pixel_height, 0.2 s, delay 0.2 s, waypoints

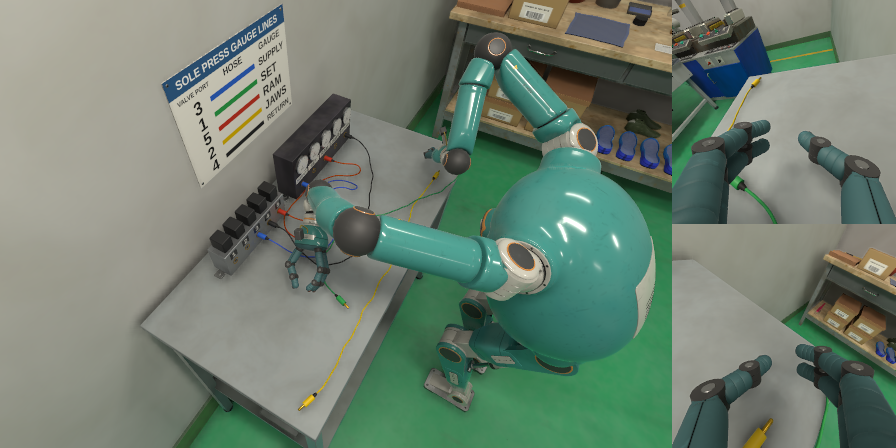R 348 872 1015, 4 52 85, 94 -30 13, 26, tips 0 -22 145, 12 21 146, -12 21 147. L -76 874 501, -16 51 -85, -89 30 35, 30, tips 0 24 145, 12 -23 146, -12 -23 147. Base. Camera 945, 0 78 62, 100 -1 0

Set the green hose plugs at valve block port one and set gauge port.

R442149059499512502499t500499500i500500500m500500500 L305290061501481501501t500500500i500500500m500499500 B501500500
